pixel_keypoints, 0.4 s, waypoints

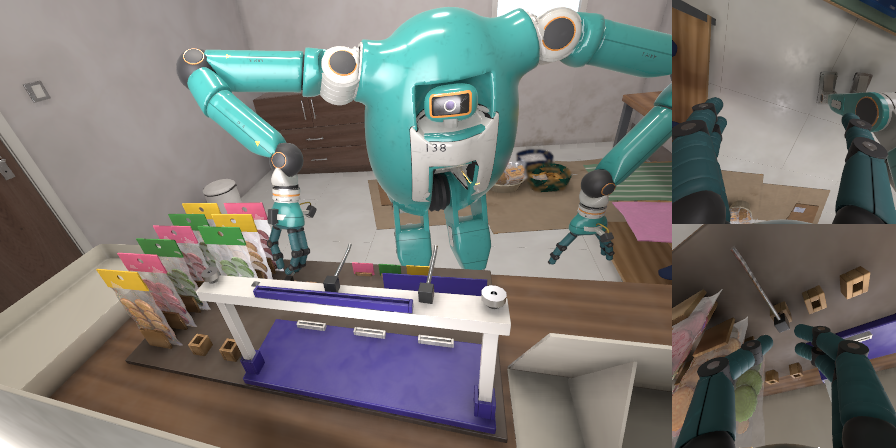R -112 93 768, -3 98 21, 75 16 -64, 23, tips 0 -21 145, 12 19 146, -12 20 146. L 706 94 980, 17 84 52, -98 14 11, 126, tips 0 75 145, 12 -74 147, -12 -74 147. Base. Camera 1298, -18 -84 -52

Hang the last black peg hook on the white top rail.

R451487507445560504455566510t500500500i500500500m500499500 L750495500 B500500500
